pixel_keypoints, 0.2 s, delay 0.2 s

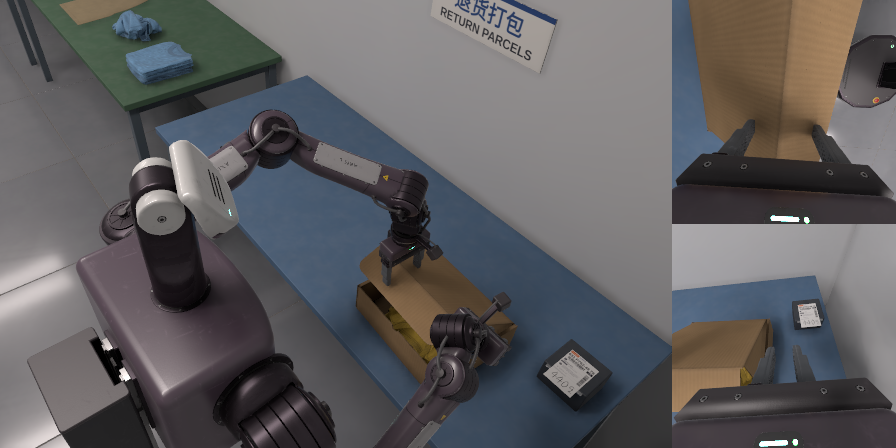R 320 228 1128, 56 19 80, 60 58 -56, 24. L 157 112 1334, 2 69 73, -83 42 -37, 82. Base. Camera 2042, 4 -71 -70

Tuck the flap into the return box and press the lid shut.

R646616528653623527668645528 L565525506547588507577562505 B500500500
